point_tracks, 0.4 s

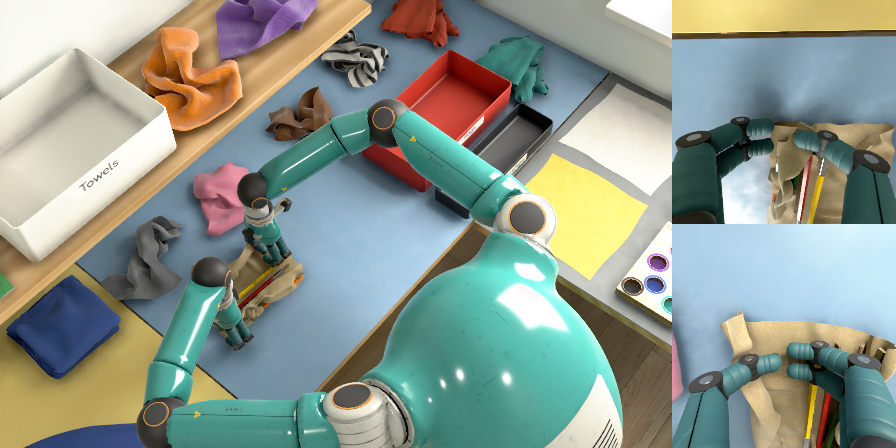R -152 68 1921, 4 57 82, 75 52 -40, 4, tips 0 -11 130, 12 11 131, -12 10 131. L -224 227 1808, 3 56 83, -71 -57 41, 19, tips 0 19 129, 12 -18 131, -12 -17 131. Base. Camera 1614, -4 -57 -82
0: (260.3, 222.7, 1.823)
1: (262.3, 251.0, 1.926)
2: (270.2, 256.9, 1.916)
3: (0.000, -0.011, 0.130)
4: (0.012, 0.011, 0.131)
5: (-0.012, 0.010, 0.131)
10: (219.1, 304.5, 1.709)
11: (221.2, 326.7, 1.816)
12: (233.6, 338.3, 1.800)
13: (0.000, 0.019, 0.129)
14: (0.012, -0.018, 0.131)
15: (-0.012, -0.017, 0.131)
base: (0.000, 0.000, 0.000)

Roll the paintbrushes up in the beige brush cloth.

0: (260.4, 222.8, 1.824)
1: (262.3, 251.1, 1.927)
2: (270.2, 256.9, 1.917)
4: (0.012, 0.010, 0.131)
10: (222.6, 301.2, 1.712)
11: (224.4, 323.5, 1.820)
12: (237.0, 335.2, 1.803)
15: (-0.012, -0.018, 0.131)
